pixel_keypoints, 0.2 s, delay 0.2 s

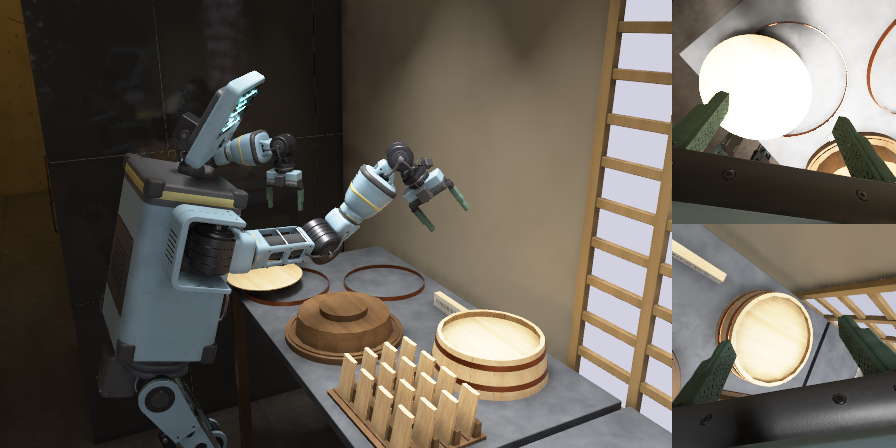R 297 -20 1647, 63 74 21, 73 -49 -47, 100. L -173 -63 2112, 1 95 31, 94 10 -34, 101. Base. Camera 884, -1 -95 -32

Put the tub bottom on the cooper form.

R567441549574504553609472563 L442425505458476509428474501 B500500500
